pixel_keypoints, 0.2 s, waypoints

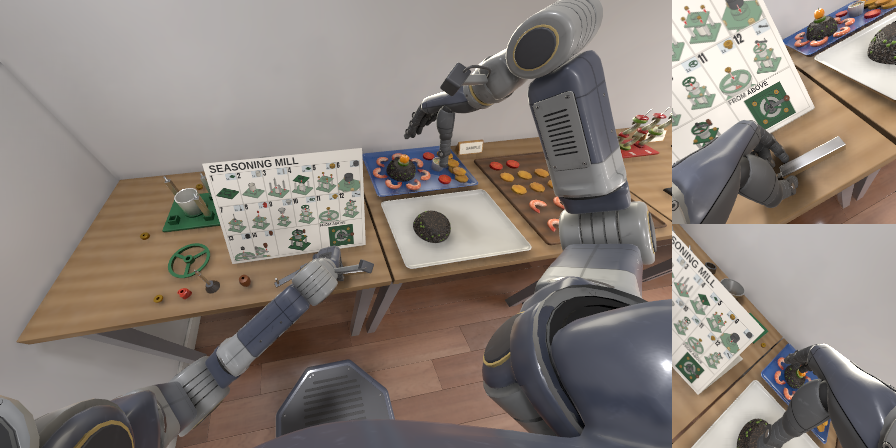R 196 -169 489, 0 62 79, -41 -72 57, 96, tips 15 -12 123, 21 106 124, 4 106 125, -13 107 122, -28 104 102. L 13 139 660, 25 58 78, 11 78 -62, 11, tips 15 -28 124, 16 -64 125, 6 -44 74, -10 -40 66, -22 -39 60. Base. Camera 621, 0 -62 -79

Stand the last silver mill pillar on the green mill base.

R609293497606405501572364499 L492539500504574504503563496t499495500i500507500m500500499r500500499l500500500 B500500500
